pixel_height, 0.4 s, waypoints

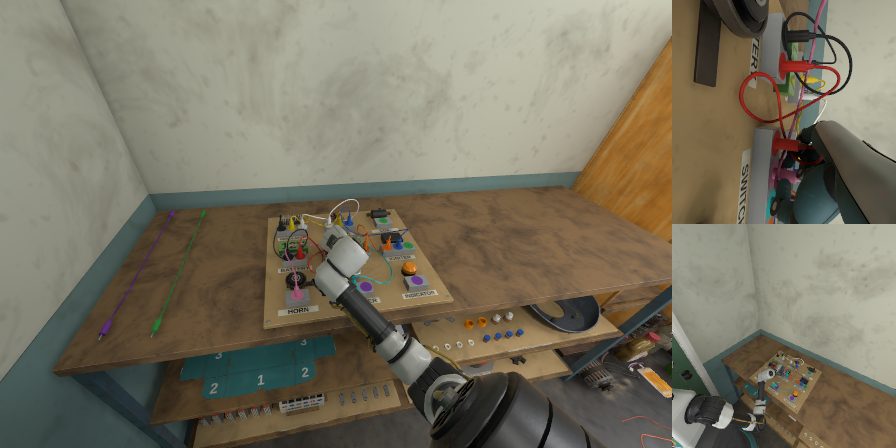R 45 530 589, 45 67 59, -77 -4 64, 4, tips 16 33 105, 18 62 106, 6 44 68, -10 41 60, -21 40 54. Base. Head -41 34. Camera 561, 2 60 80, 100 -4 0

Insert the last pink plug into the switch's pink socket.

R340244057499499500527t501478501i498514501m500501509r500499506l500499504
